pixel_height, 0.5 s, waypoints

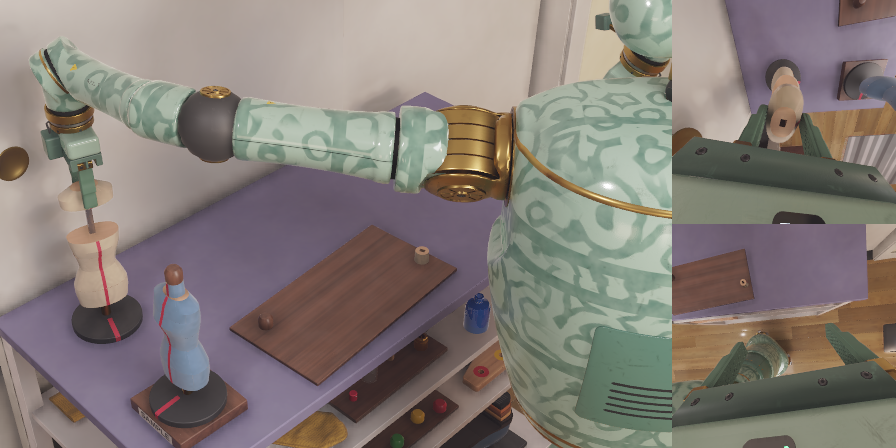R 419 850 1402, -30 92 24, 62 0 78, 110. L -381 906 1278, 1 100 0, 46 -1 -89, 45. Base. Camera 1173, 0 60 80, 100 0 0

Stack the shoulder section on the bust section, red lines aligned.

R597117323500500500500 L085199249500500500490 B500500500
